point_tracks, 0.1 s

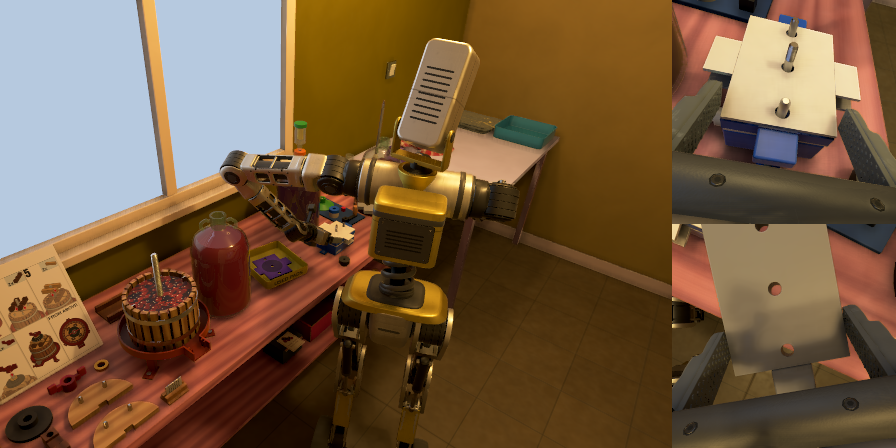R 204 -73 1812, -50 73 46, 2 -52 85, 89. L -30 40 1732, 49 8 87, 80 37 -48, 94. Base. Camera 999, 7 -85 -52
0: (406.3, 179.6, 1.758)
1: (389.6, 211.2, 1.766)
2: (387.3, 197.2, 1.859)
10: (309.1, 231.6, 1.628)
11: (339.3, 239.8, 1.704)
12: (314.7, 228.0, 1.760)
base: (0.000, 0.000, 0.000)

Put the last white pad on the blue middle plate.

0: (406.3, 179.6, 1.757)
1: (389.4, 210.5, 1.770)
2: (387.3, 197.8, 1.855)
10: (309.1, 231.8, 1.628)
11: (340.8, 240.8, 1.701)
12: (313.1, 227.7, 1.763)
